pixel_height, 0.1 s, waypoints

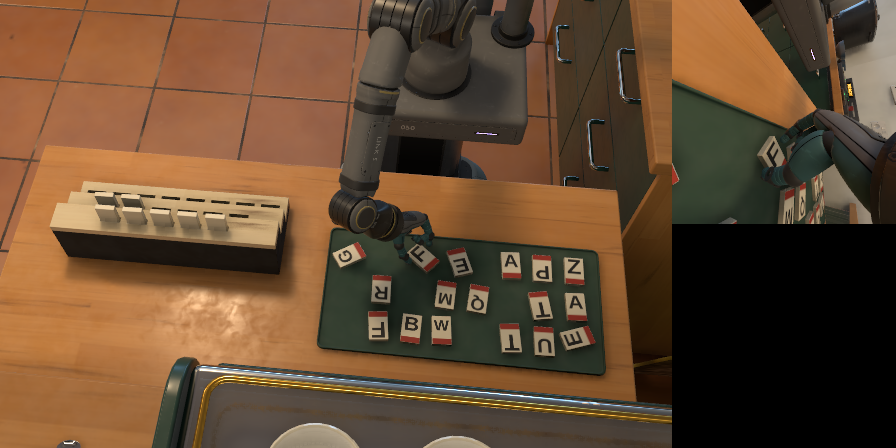R 144 1311 719, 29 91 -31, 73 0 68, 27, tips 12 12 104, 13 66 106, 6 36 62. Base. Camera 1334, -1 86 51, 100 1 0

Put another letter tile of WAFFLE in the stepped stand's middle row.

R417250016501499500501t500500500i500500500m500501500 B501500500
